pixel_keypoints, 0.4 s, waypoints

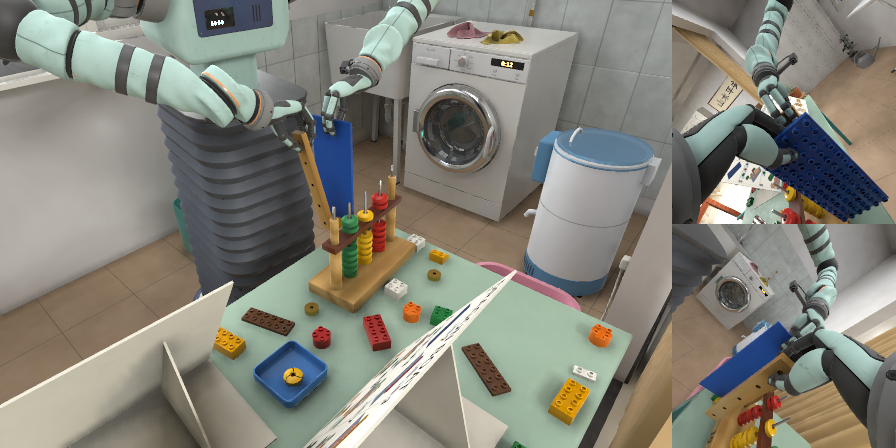R -62 -152 842, 37 64 67, 63 -70 32, 7, tips 13 28 104, 21 47 105, 5 47 105. L -8 -184 879, -22 94 27, 53 -12 84, 2, tips 12 -31 104, 20 -45 105, 5 -46 105. Base. Camera 1320, -3 -83 -55

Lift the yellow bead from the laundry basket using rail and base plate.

R435297498461383500469373498t502515495i498491496m500492496 L508263498496358496492357502t501485495i498509496m500508495 B521405484
